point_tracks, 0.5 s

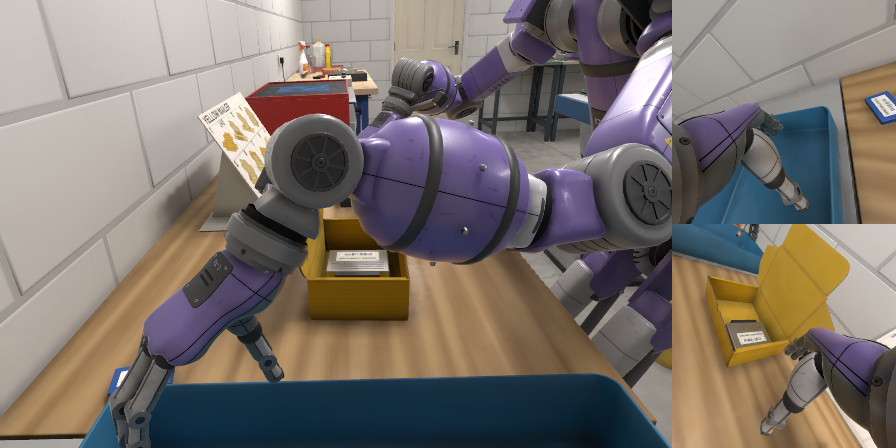R 91 -93 927, 4 92 40, -82 26 -51, 96, tips 15 -12 123, 21 106 124, 4 106 125, -12 107 122. L -109 150 380, 4 92 40, 85 -24 47, 96, tips 15 13 123, 21 -106 124, 4 -106 125, -13 -107 122. Base. Camera 1210, -4 -92 -39
0: (378.0, 121.0, 0.879)
1: (398.6, 173.1, 0.957)
2: (356.3, 184.5, 0.897)
3: (0.015, -0.012, 0.123)
4: (0.021, 0.106, 0.124)
5: (0.004, 0.106, 0.125)
6: (-0.012, 0.107, 0.122)
10: (184.6, 276.0, 0.332)
11: (270.9, 370.6, 0.407)
12: (137.4, 427.8, 0.353)
13: (0.015, 0.013, 0.123)
14: (0.021, -0.106, 0.124)
15: (0.004, -0.106, 0.125)
16: (-0.013, -0.107, 0.122)
base: (0.000, 0.000, 0.000)

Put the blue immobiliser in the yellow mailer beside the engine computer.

0: (377.9, 121.2, 0.880)
1: (398.5, 173.2, 0.957)
2: (356.2, 184.7, 0.897)
5: (0.004, 0.107, 0.126)
10: (184.7, 275.7, 0.332)
11: (270.9, 370.3, 0.407)
12: (137.5, 427.3, 0.353)
14: (0.021, -0.106, 0.125)
base: (0.022, 0.047, -0.254)
